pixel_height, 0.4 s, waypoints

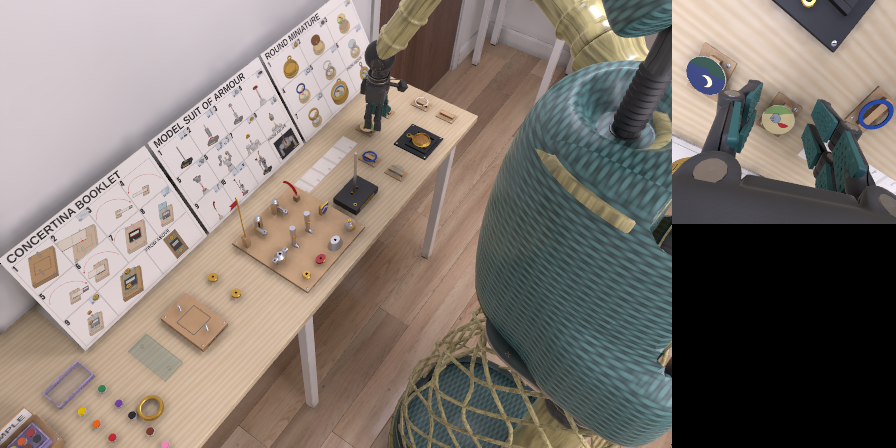R 119 1264 1354, 0 100 0, -30 0 -95, 56. Camera 1324, 0 80 60, 100 0 0

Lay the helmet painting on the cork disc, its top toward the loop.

R367118047500494501500
